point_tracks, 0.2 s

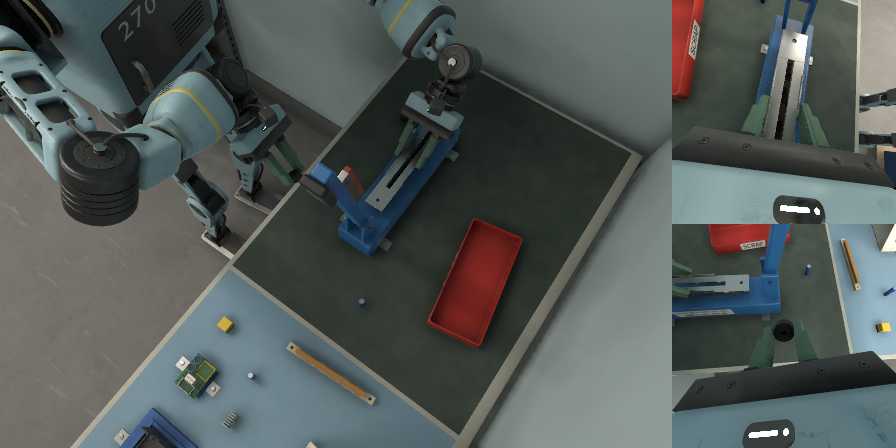R -85 -98 994, 54 70 46, -52 71 -47, 26. L 156 -142 1084, -39 79 47, -80 -54 26, 42. Base. Camera 1055, -4 -38 -92
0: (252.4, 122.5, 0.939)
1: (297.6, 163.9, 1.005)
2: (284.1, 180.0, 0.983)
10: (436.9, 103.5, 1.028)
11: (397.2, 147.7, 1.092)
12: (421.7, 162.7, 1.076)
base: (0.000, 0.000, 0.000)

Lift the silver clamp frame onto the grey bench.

0: (252.4, 122.5, 0.939)
1: (293.7, 168.4, 0.999)
2: (287.8, 175.3, 0.990)
10: (429.0, 95.5, 1.016)
11: (391.1, 141.8, 1.079)
12: (411.8, 154.4, 1.065)
